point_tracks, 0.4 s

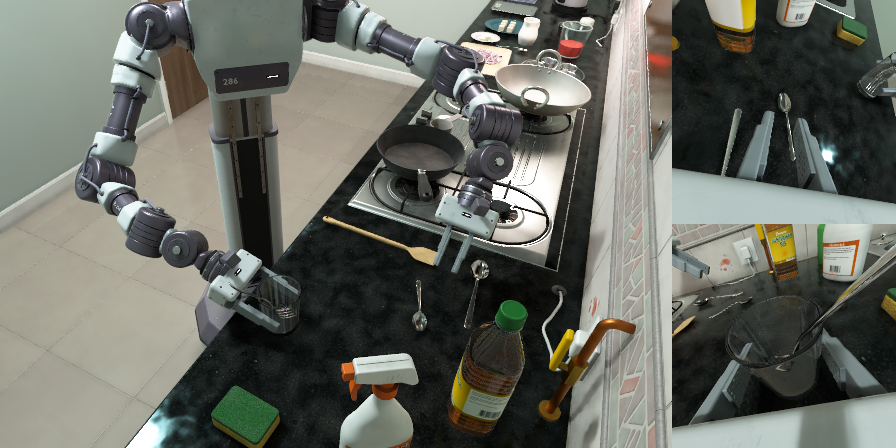R -97 165 922, 85 52 -4, -39 59 -71, 77. L 211 90 940, -39 92 -2, -88 -37 29, 26. Camera 775, 3 -76 -65
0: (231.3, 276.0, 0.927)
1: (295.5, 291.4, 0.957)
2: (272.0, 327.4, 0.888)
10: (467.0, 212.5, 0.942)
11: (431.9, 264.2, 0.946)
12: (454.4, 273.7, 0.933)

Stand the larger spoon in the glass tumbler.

0: (231.5, 276.3, 0.927)
1: (294.6, 293.4, 0.954)
2: (273.5, 325.8, 0.892)
10: (491.7, 228.4, 0.953)
11: (463.3, 281.6, 0.980)
12: (486.3, 288.5, 0.968)
